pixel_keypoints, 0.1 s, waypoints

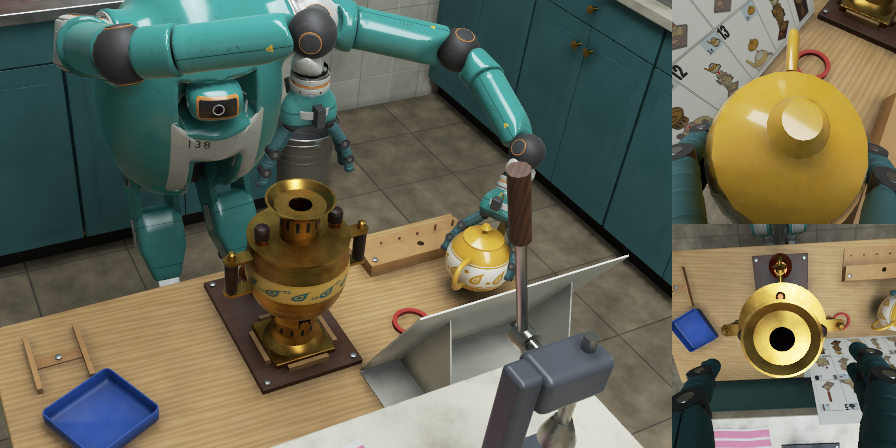R -50 -88 1381, -7 80 60, 89 -22 39, 126, tips 0 -75 146, 12 74 147, -12 74 147. L 290 72 1732, -39 92 9, -83 -39 41, 125, tips 0 76 143, 12 -65 147, -12 -66 147. Base. Camera 1163, 7 -80 -60

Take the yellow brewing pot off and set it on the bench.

R471319500426430499507404500 L663489511612551509668589513t500479507i500529503m500529504 B500500500
